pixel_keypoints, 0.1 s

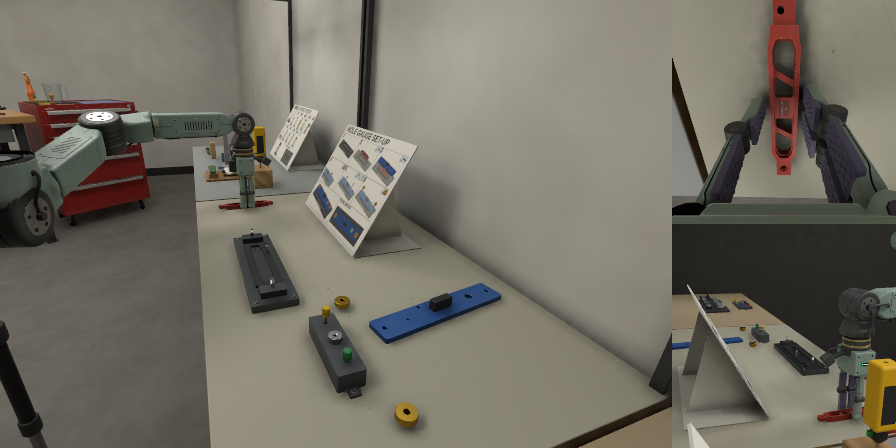R -295 -79 1202, -3 93 37, 37 36 -86, 36. Camera 1206, 2 -93 -37

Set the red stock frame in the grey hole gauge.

R408409500410461487411464513
